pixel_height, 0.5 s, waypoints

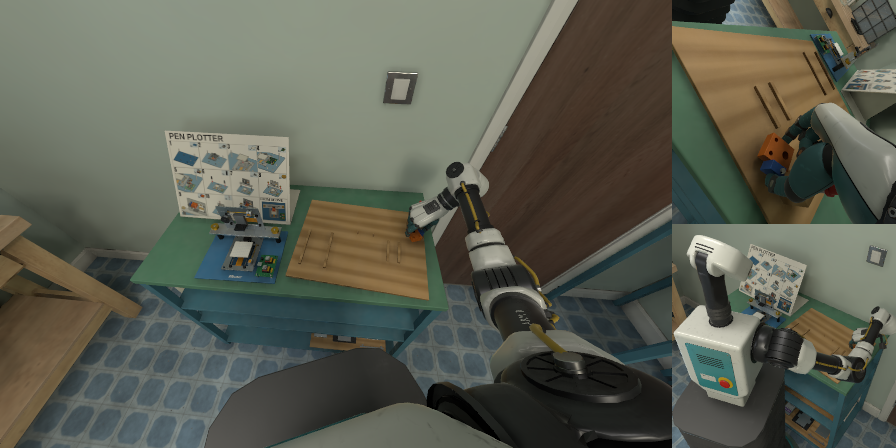R 269 609 480, -5 99 14, -95 -1 -30, 26, tips 15 17 124, 15 73 125, 7 44 65, -10 41 58, -22 41 53. Base. Head -15 48. Camera 655, 0 76 65, 100 0 0

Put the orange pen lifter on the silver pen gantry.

R426207163500505501485t501515498i502485496m500501498r500501498l500501498 B500500500
